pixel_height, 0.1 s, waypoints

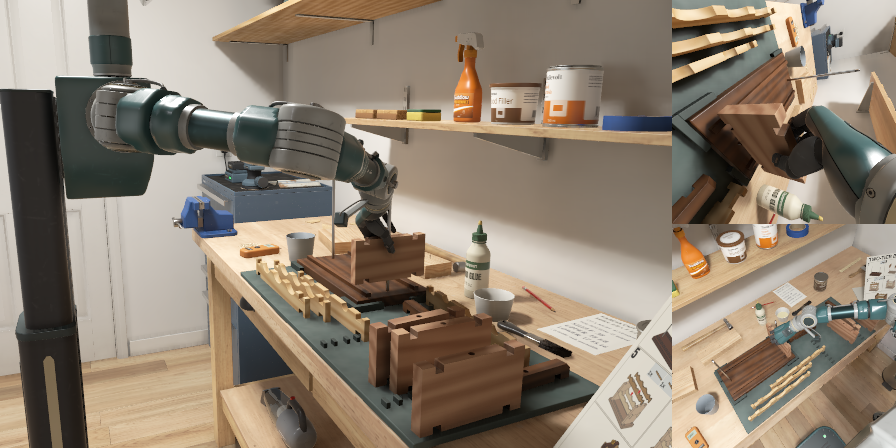R 114 307 1217, 51 82 26, -50 3 87, 16, tips 16 30 124, 22 62 125, 4 61 125, -12 60 121, -27 58 109. Base. Camera 448, 0 21 98, 100 -1 0

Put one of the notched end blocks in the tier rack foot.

R385256116501500500485t499526490i498485495m500494497r500495498l500500500 B500499500
